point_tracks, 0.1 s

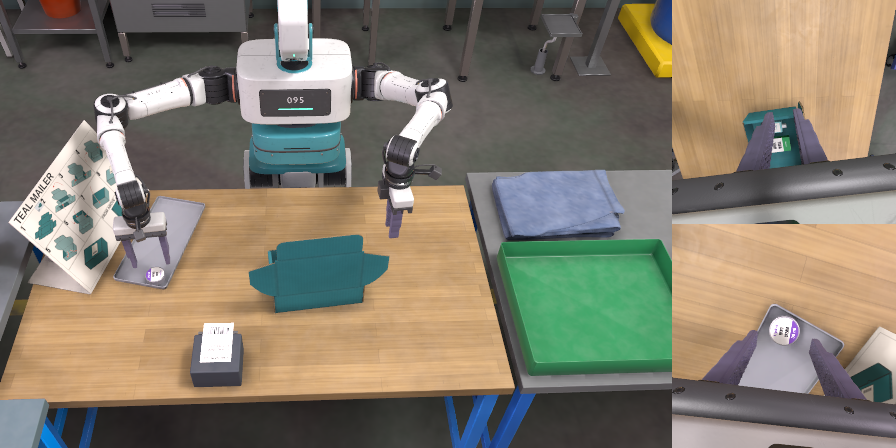R -513 101 1800, -1 67 74, -99 11 -12, 78. L 142 9 1644, -2 67 74, 16 73 -66, 29. Base. Camera 1491, 2 -67 -74
0: (141.1, 230.7, 1.711)
1: (168.0, 257.4, 1.806)
2: (132.0, 261.5, 1.794)
10: (395.6, 193.3, 1.555)
11: (393.3, 233.8, 1.628)
12: (389.2, 219.7, 1.660)
base: (0.000, 0.000, 0.000)

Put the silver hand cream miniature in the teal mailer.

0: (141.8, 230.7, 1.711)
1: (168.4, 257.6, 1.805)
2: (132.4, 261.5, 1.793)
10: (395.9, 193.2, 1.555)
11: (393.6, 233.8, 1.628)
12: (389.4, 219.6, 1.660)
